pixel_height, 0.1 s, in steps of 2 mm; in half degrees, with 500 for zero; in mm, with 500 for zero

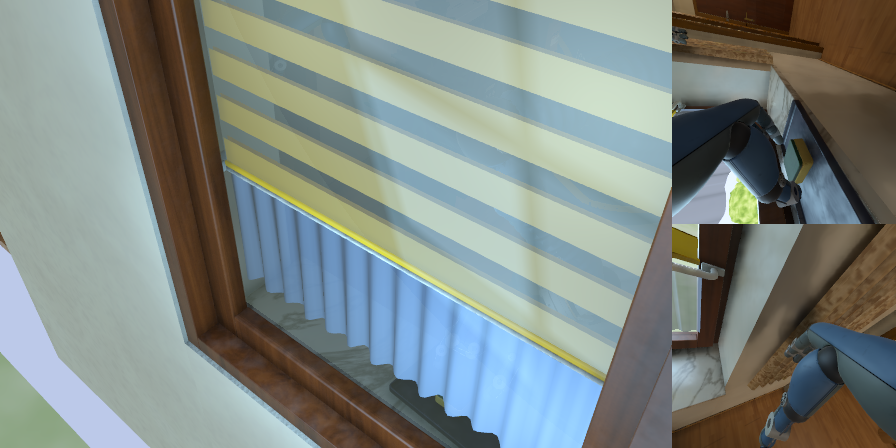R -80 780 1419, 0 100 0, -100 0 -5, 154, tips 26 -17 196, 37 167 199, 7 168 200, -22 168 194. L 223 1171 887, -52 65 -56, 73 1 -68, 64, tips 26 -13 198, 26 -136 200, 11 -70 119, -18 -65 106. Camera 2129, -2 65 76, 100 4 0

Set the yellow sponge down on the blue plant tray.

R312077675500500500500 L472351503500500500501t500500500i500500500m500500500r500500500
